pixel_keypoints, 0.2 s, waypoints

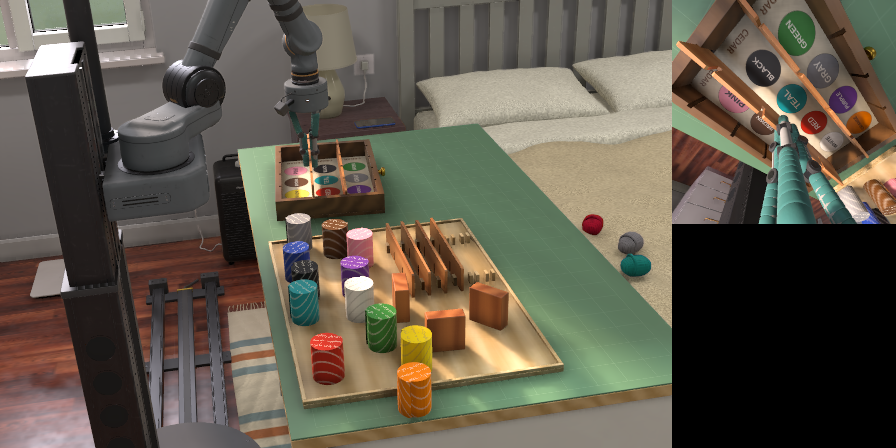R -59 -152 2142, 6 90 44, 100 -8 3, 9. Base. Camera 861, -5 -90 -44

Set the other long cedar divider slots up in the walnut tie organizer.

R471336501471407501479406501
